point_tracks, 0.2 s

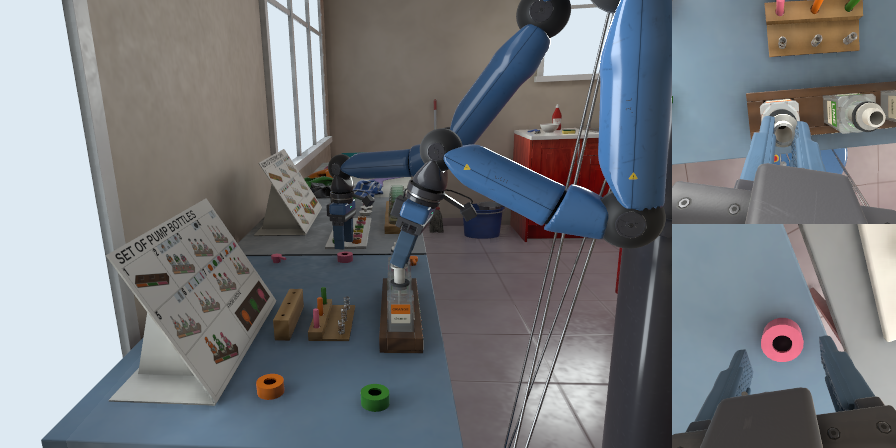R 24 52 1517, 4 97 26, 36 -25 90, 66. L 126 66 988, -28 89 36, 36 -25 90, 19. Base. Camera 499, -5 -97 -26
0: (341.5, 201.3, 1.487)
1: (337.9, 244.7, 1.479)
2: (347.9, 236.5, 1.556)
10: (420.6, 200.9, 0.945)
11: (402.1, 253.5, 1.006)
12: (397.2, 259.9, 0.971)
base: (0.000, 0.000, 0.000)

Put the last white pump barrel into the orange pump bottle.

0: (341.5, 201.3, 1.486)
1: (337.9, 244.7, 1.479)
2: (347.9, 236.5, 1.556)
10: (421.1, 203.7, 0.946)
11: (402.0, 256.9, 1.003)
12: (398.3, 261.6, 0.976)
